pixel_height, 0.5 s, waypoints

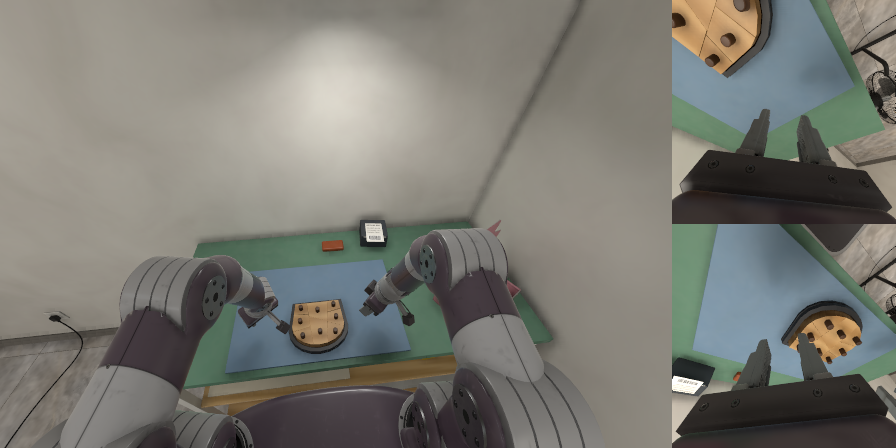R 103 719 380, -26 95 20, -63 -1 -78, 40. L -231 715 344, -23 95 23, -71 -1 -70, 40. Base. Camera 873, 0 69 72, 100 0 0

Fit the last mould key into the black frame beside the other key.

done
